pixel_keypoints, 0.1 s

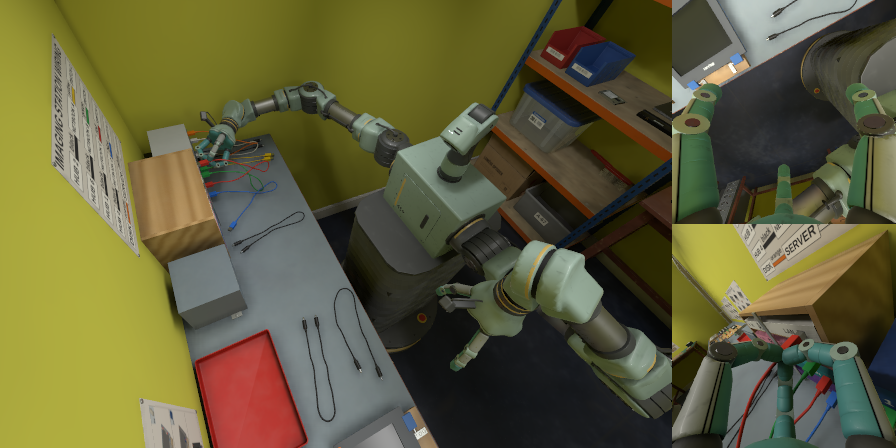R -406 -198 973, -21 83 -52, -55 34 76, 1, tips 0 -9 133, 6 3 129, -7 6 134. L 262 201 605, -9 56 82, -49 -74 46, 142, tips 0 82 147, 71 -41 147, -71 -41 147. Base. Camera 1714, 9 -56 -82

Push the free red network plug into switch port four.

R386368499372404502372407495t500509494i494497496m514491489 L663619500 B500500500
